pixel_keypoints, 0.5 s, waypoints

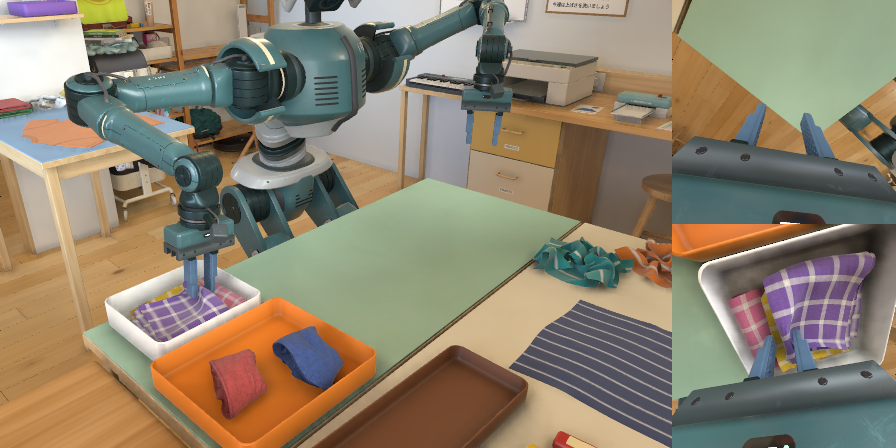R -236 110 990, -6 93 36, -69 22 -69, 24. L 350 -204 1360, 0 90 43, -97 -10 22, 49. Base. Camera 565, -1 -91 -42

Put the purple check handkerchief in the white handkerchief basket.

R361496495376584498353596499 L649297500 B500500500
